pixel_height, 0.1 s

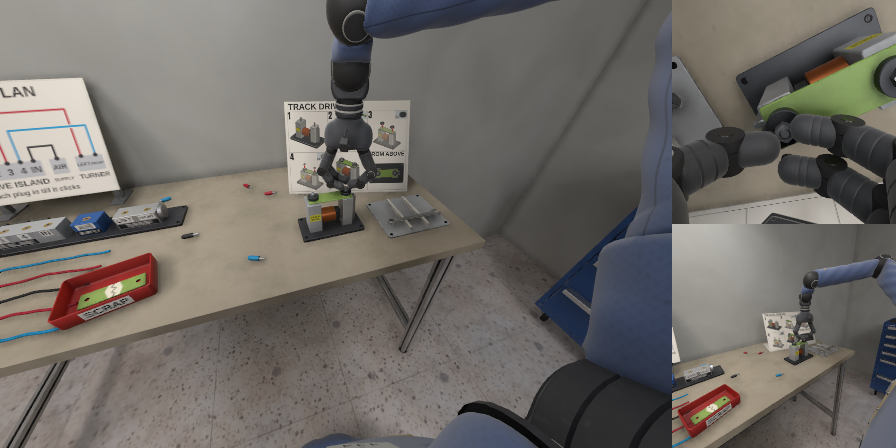R 27 312 527, 0 100 0, -98 0 21, 2, tips 0 -14 159, 15 14 161, -15 7 158. Base. Head -14 40. Camera 433, 0 65 76, 100 0 0

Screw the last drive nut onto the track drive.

R346186121500549500498t500506496i500493497m500500500 B500500500
